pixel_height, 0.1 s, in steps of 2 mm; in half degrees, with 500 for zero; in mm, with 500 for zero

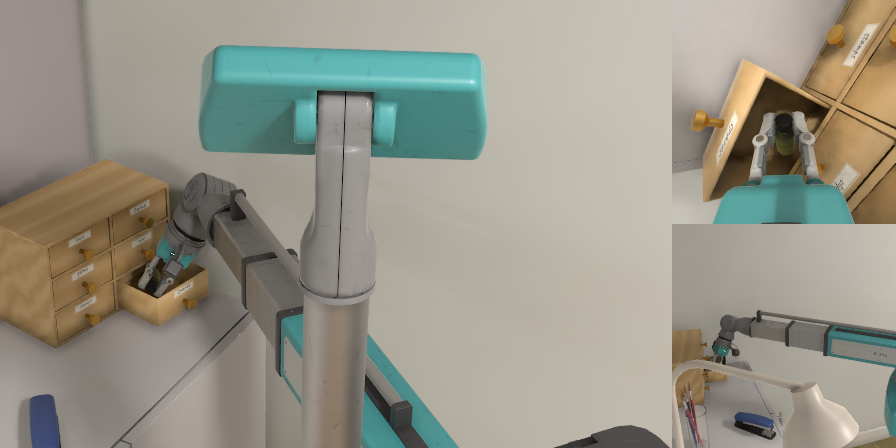R -272 1015 1579, -52 86 -2, -86 -52 -1, 17. Camera 1864, 2 49 87, 100 -3 0

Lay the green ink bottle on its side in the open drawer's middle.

R155287420520474490490
